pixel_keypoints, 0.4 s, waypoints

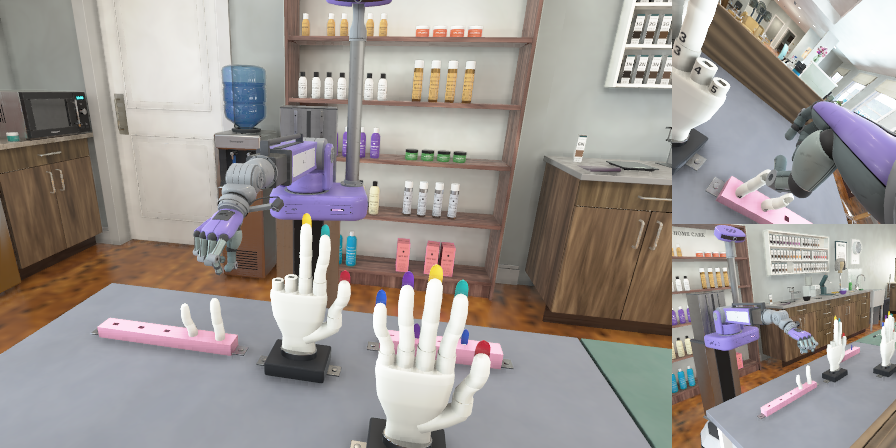R -223 100 780, -8 100 1, -16 0 -99, 11, tips 18 27 104, 18 69 105, 6 36 87, -8 32 78, -18 32 71. Base. Camera 1317, 3 -95 -32

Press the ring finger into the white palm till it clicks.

R383506523381593521374597522t500500500i500500500m500500500r500500499l501499500
